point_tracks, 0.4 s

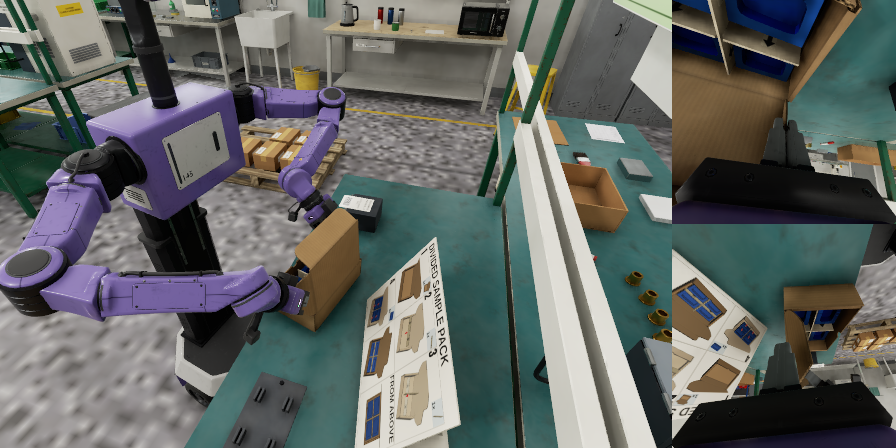R -76 172 797, 35 27 90, -89 -21 41, 0. L 18 36 1018, 63 74 23, 41 -57 71, 6. Base. Camera 820, 0 -77 -63
0: (275.0, 294.0, 0.689)
1: (305.2, 299.8, 0.792)
2: (297.7, 297.2, 0.801)
10: (314.6, 204.2, 0.991)
11: (343.1, 232.6, 1.027)
12: (339.5, 238.0, 1.009)
base: (0.000, 0.000, 0.000)

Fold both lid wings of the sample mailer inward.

0: (262.0, 288.3, 0.709)
1: (296.7, 297.5, 0.806)
2: (290.5, 293.6, 0.816)
10: (314.6, 204.1, 0.989)
11: (342.8, 233.2, 1.023)
12: (340.0, 237.3, 1.009)
